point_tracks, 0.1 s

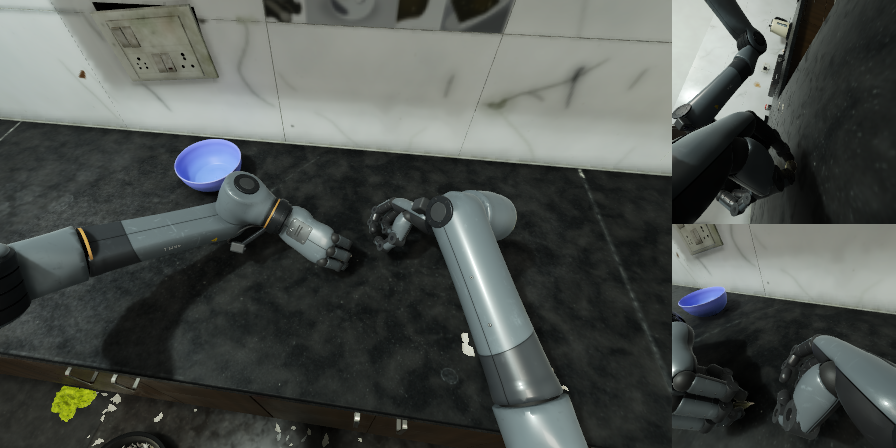R 75 28 660, -62 60 49, -7 -68 73, 2, tips 17 33 108, 25 59 109, 6 44 75, -13 40 67. L 10 65 660, 61 29 74, -63 -39 67, 0, tips 15 -36 123, 24 -57 124, 6 -43 71, -13 -41 62. Camera 584, -1 -60 -80
0: (418.9, 198.2, 0.601)
1: (374.0, 241.4, 0.652)
2: (372.3, 233.4, 0.668)
3: (0.017, 0.033, 0.108)
4: (0.025, 0.059, 0.109)
5: (0.006, 0.044, 0.075)
6: (-0.013, 0.040, 0.067)
10: (297.8, 240.9, 0.571)
11: (336.7, 253.9, 0.666)
12: (343.2, 258.6, 0.653)
13: (0.015, -0.036, 0.123)
14: (0.024, -0.057, 0.124)
15: (0.006, -0.043, 0.071)
16: (-0.013, -0.041, 0.062)

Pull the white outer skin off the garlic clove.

0: (418.9, 198.2, 0.601)
1: (374.1, 241.3, 0.652)
2: (372.4, 233.6, 0.668)
3: (0.017, 0.033, 0.107)
6: (-0.013, 0.040, 0.066)
10: (297.8, 240.9, 0.571)
11: (336.0, 253.5, 0.668)
12: (343.9, 259.2, 0.652)
13: (0.017, -0.032, 0.124)
14: (0.025, -0.061, 0.125)
15: (0.006, -0.043, 0.075)
16: (-0.013, -0.040, 0.066)
